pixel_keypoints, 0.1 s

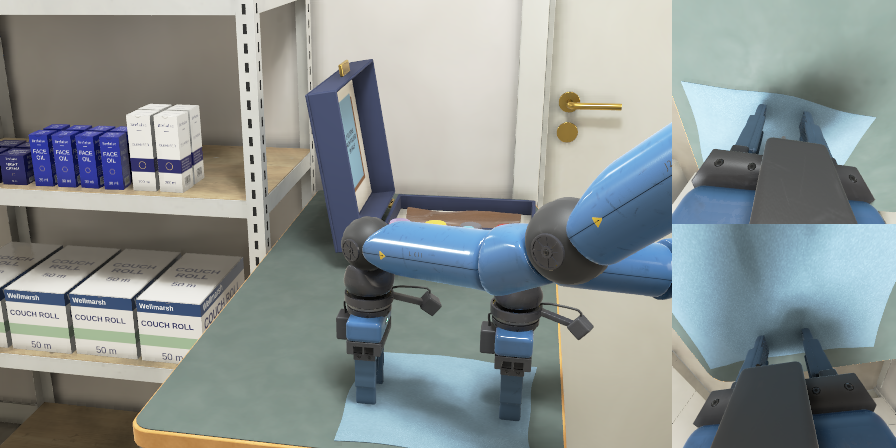R 248 250 1218, 2 94 33, 22 -33 92, 50. L 50 238 1266, 2 94 33, 22 -33 92, 50. Base. Camera 661, -2 -94 -33

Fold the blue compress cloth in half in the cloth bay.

R677650500671783501673745501 L532630500537723501528758501 B500500500
